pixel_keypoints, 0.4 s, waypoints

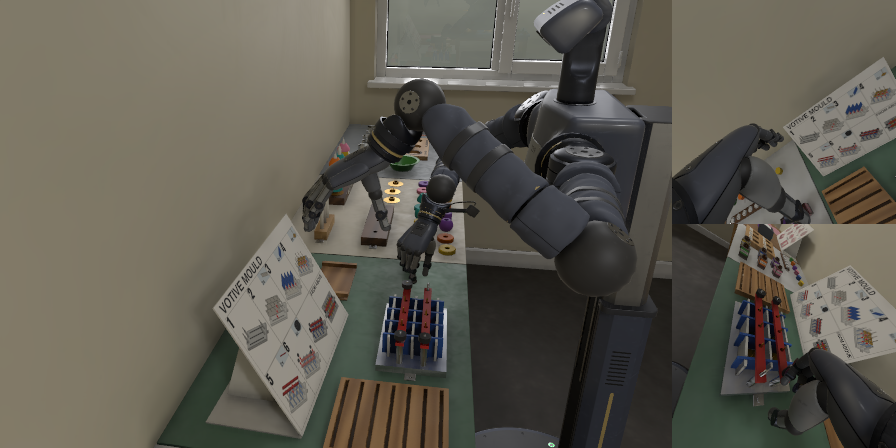R 206 128 1460, 1 91 41, -65 32 -69, 22, tips 15 19 125, 15 68 124, 6 43 74, -10 40 66, -22 39 59. L 20 -4 946, 1 91 41, 98 6 -16, 96, tips 15 12 123, 21 -106 124, 4 -106 125, -13 -107 122, -28 -104 102. Base. Camera 813, -1 -91 -41

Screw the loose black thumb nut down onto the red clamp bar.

R573520483574582482567590485t501509499i501495500m500500498r500500498l500500499 L512389497548500497477493497 B500500500
